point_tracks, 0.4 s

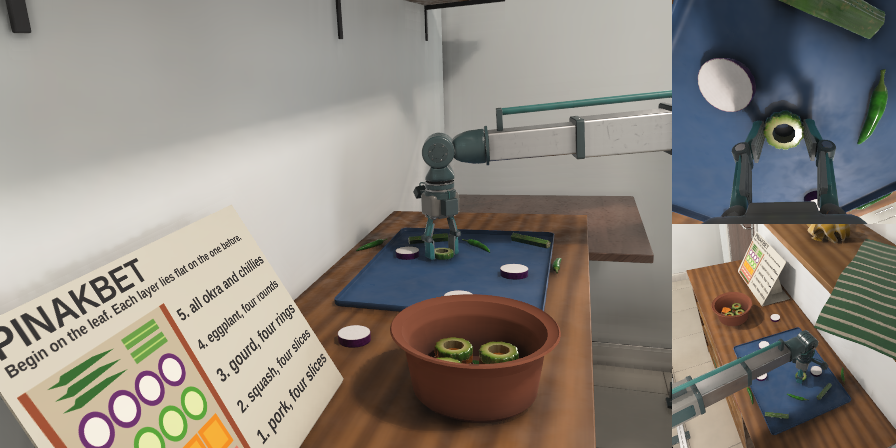R 239 59 1330, 8 96 26, 92 -17 36, 49. Base. Camera 447, -8 -96 -26
0: (439.1, 197.6, 1.299)
1: (427.6, 252.1, 1.318)
2: (453.6, 246.4, 1.342)
base: (0.000, 0.000, 0.000)

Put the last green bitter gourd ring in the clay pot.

0: (440.8, 173.8, 1.238)
1: (429.1, 231.2, 1.257)
2: (455.7, 225.7, 1.282)
